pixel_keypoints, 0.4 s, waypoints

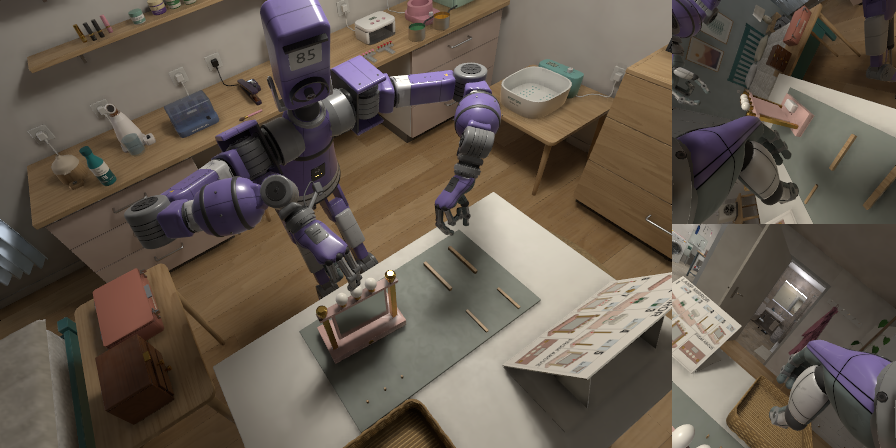R 20 112 828, 34 81 47, 55 24 -80, 35, tips 15 22 124, 24 71 126, 6 72 126, -10 40 66. L 323 4 1065, 38 85 38, 89 -44 10, 34, tips 15 -22 125, 24 -71 126, 7 -71 125, -10 -40 66. Base. Camera 1087, -15 -64 -75

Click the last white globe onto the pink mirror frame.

R484496465502567456517578442t499499501i500500500m500500500r500500500 L607442500627495500611507501t500500500i500500500r500499500 B500500500
